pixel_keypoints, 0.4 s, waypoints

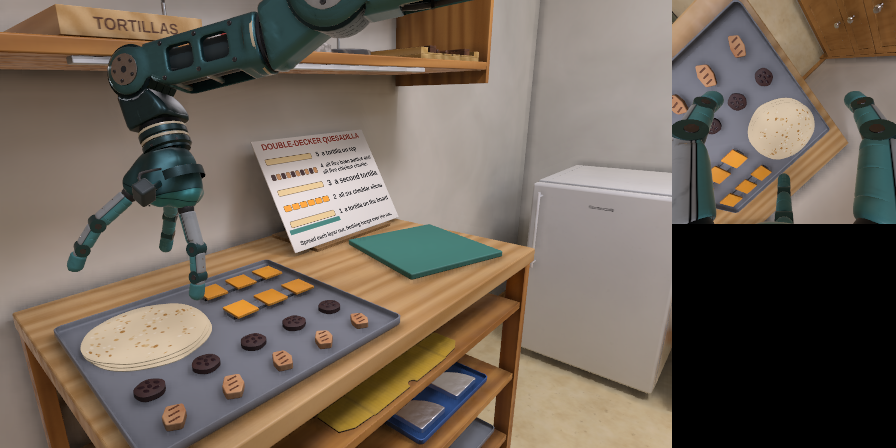R -251 53 592, -29 93 23, -87 -36 34, 148, tips 0 -84 153, 73 42 153, -73 42 153. Base. Camera 384, -3 -96 -28

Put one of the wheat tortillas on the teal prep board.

R333457549353611586240532468t500500500i500500500
